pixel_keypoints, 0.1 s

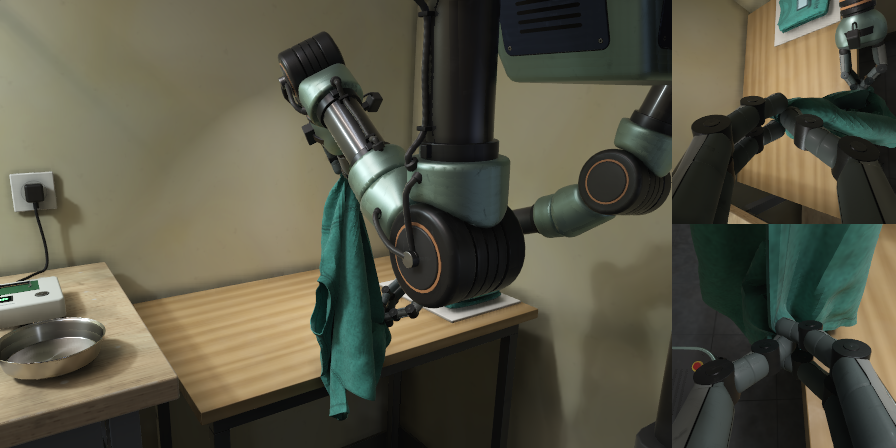R 96 176 1009, -70 69 -16, -52 -34 78, 0, tips 0 0 143, 12 2 147, -12 -5 143. L 15 -94 881, 19 44 88, 39 78 -48, 0, tips 0 6 146, 12 -6 148, -12 -6 147. Base. Camera 520, 1 -97 -24

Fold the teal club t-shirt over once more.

R592570500553641498545632502t500523484i500477487m500485490 L494348500t500484492i500515493m500512494 B500500500
